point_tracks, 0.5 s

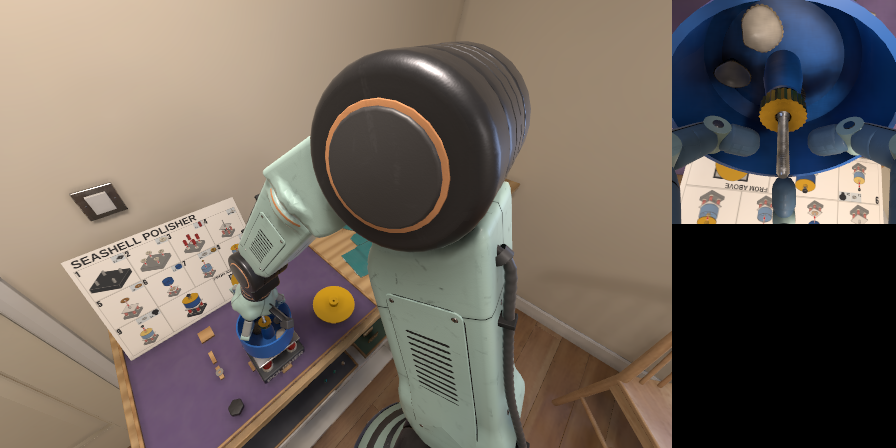R -201 220 614, -28 61 74, -87 17 -46, 39, tips 0 -28 132, 24 13 132, -24 14 132. Base. Camera 1571, 0 -77 -64
0: (254.8, 293.1, 0.525)
1: (265.0, 309.0, 0.627)
2: (240.3, 317.0, 0.600)
3: (0.000, -0.028, 0.132)
4: (0.024, 0.013, 0.132)
5: (-0.024, 0.014, 0.132)
base: (0.000, 0.000, 0.000)

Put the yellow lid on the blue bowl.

0: (252.4, 286.4, 0.511)
1: (264.4, 304.7, 0.613)
2: (238.9, 312.8, 0.586)
4: (0.025, 0.014, 0.132)
5: (-0.025, 0.013, 0.132)
